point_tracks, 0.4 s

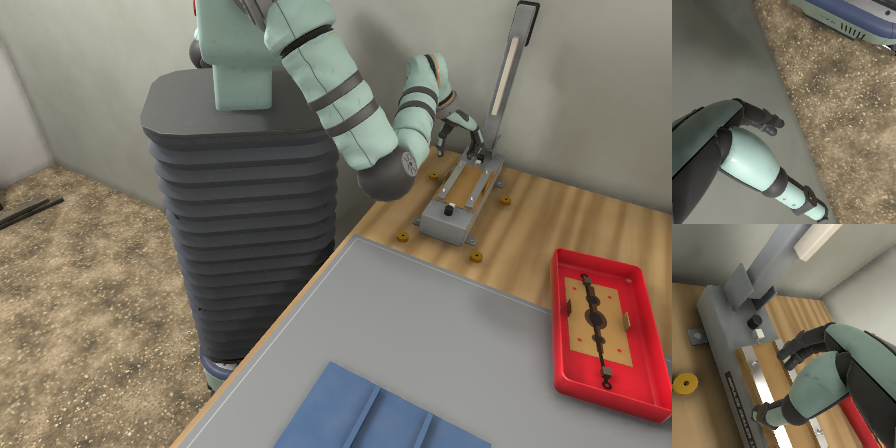R 265 -157 983, -4 78 63, 100 2 3, 51, tips 13 7 105, 20 72 105, 5 70 105. L -349 -144 1510, -75 38 55, -66 -49 -57, 81, tips 13 10 103, 18 -89 104, 3 -89 105. Base. Camera 1366, 3 -77 -64
0: (467.0, 100.5, 0.908)
1: (438.9, 151.5, 0.982)
2: (470.8, 152.4, 0.984)
3: (0.013, 0.007, 0.105)
4: (0.020, 0.072, 0.105)
5: (0.005, 0.070, 0.105)
10: (255.1, 164.8, 1.444)
11: (220.3, 172.6, 1.481)
12: (243.8, 188.6, 1.538)
13: (0.013, 0.010, 0.103)
14: (0.018, -0.089, 0.104)
15: (0.003, -0.089, 0.105)
base: (0.000, 0.000, 0.000)

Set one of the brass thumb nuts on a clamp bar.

0: (455.9, 97.8, 0.937)
1: (435.5, 150.3, 1.003)
2: (453.9, 145.5, 1.024)
3: (0.013, 0.016, 0.105)
4: (0.020, 0.061, 0.105)
5: (0.005, 0.061, 0.105)
